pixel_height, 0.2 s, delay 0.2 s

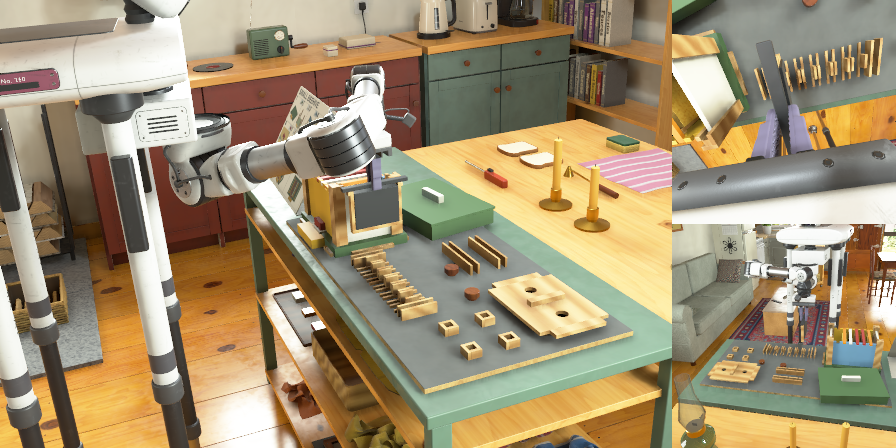R 43 576 1576, 1 100 1, 34 0 -94, 13. Base. Camera 807, -3 39 92, 100 7 0

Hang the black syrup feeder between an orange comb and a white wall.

R365144295500500500493 B500500500
